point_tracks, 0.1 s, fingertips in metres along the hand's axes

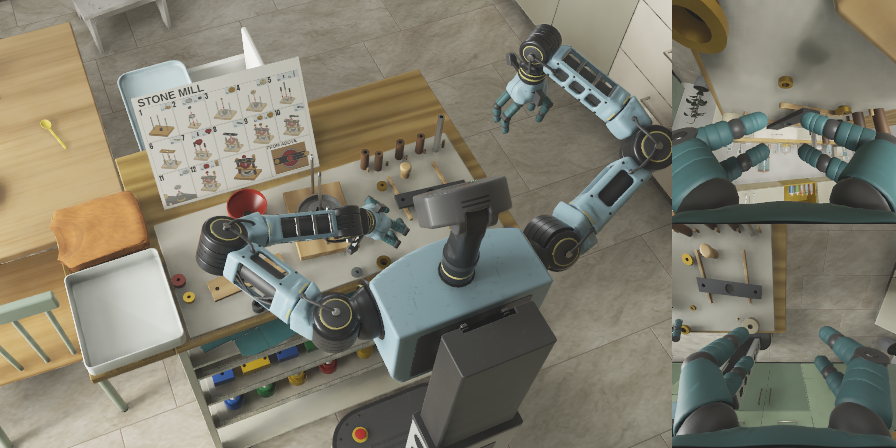R 418 -244 1781, -1 55 84, 92 -32 22, 72, tips 19 -44 131, 19 44 131, -19 44 131, -19 -44 131. L 136 -6 1898, 51 -1 86, -68 -61 40, 28, tips 18 22 109, 19 -22 109, -19 -22 109, -19 22 109. Base. Camera 1649, 1 -55 -83
0: (529.1, 79.3, 1.681)
1: (500.1, 122.1, 1.771)
2: (535.3, 110.4, 1.791)
3 thumb: (0.019, -0.044, 0.131)
4 index: (0.019, 0.044, 0.131)
5 middle: (-0.019, 0.044, 0.131)
6 ring: (-0.019, -0.044, 0.131)
10: (367.2, 221.0, 1.795)
11: (383.7, 214.6, 1.908)
12: (397.7, 226.5, 1.889)
13 thumb: (0.018, 0.022, 0.109)
14 index: (0.019, -0.022, 0.109)
15 middle: (-0.019, -0.022, 0.109)
16 ring: (-0.019, 0.022, 0.109)
base: (0.000, 0.000, 0.000)

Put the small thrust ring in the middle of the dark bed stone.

0: (529.1, 79.2, 1.681)
1: (500.1, 122.1, 1.771)
2: (535.4, 110.3, 1.792)
4 index: (0.019, 0.045, 0.131)
10: (370.7, 222.2, 1.818)
11: (386.9, 215.8, 1.930)
12: (400.6, 227.5, 1.911)
13 thumb: (0.018, 0.021, 0.109)
15 middle: (-0.019, -0.021, 0.109)
